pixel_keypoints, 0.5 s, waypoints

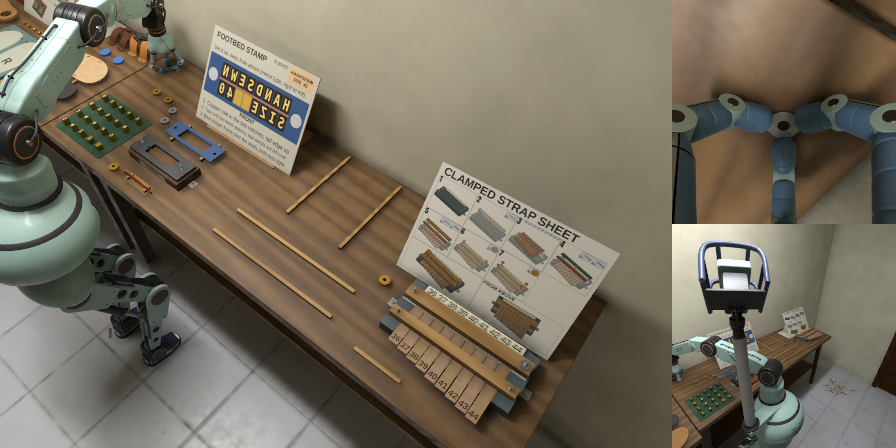R -602 -558 1869, 1 61 79, 69 -58 44, 18, tips 0 -18 133, 15 8 133, -15 8 133. Base. Camera 1954, 0 -61 -79

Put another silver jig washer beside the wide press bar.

R325223497330268499336264496t500502498i496498497m504498497 B500500500
